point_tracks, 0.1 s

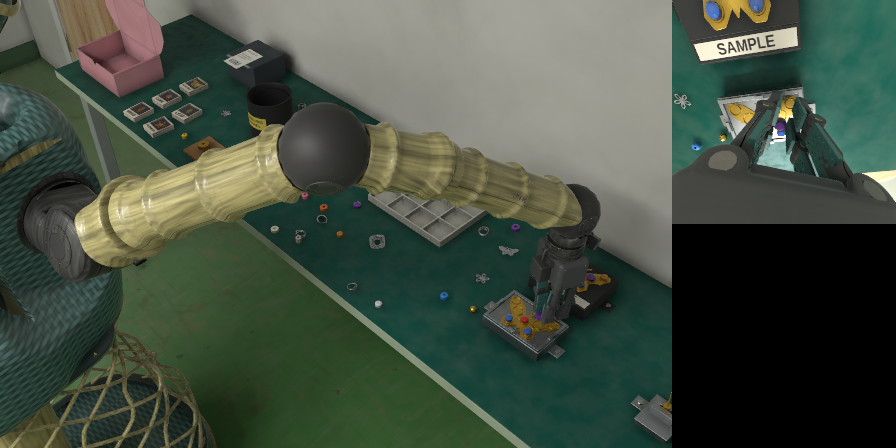R 390 151 1389, 4 75 66, 29 63 -72, 16. Camera 1923, -5 -75 -66
0: (560.8, 258.9, 1.309)
1: (545.7, 299.4, 1.402)
2: (555.6, 313.5, 1.376)

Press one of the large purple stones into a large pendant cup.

0: (560.7, 260.3, 1.311)
1: (546.9, 302.2, 1.401)
2: (554.7, 313.3, 1.380)
